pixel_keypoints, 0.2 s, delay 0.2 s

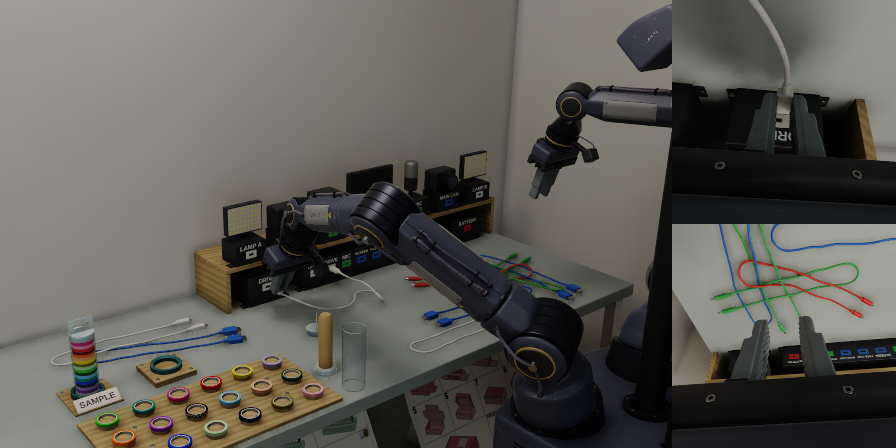R 453 -73 1840, -20 81 55, -79 20 -58, 25. L -125 136 1805, -30 70 65, -79 20 -58, 12. Base. Camera 1593, 0 -94 -34

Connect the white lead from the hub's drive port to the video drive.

R720380500 L454537506436595507444592503 B500500500
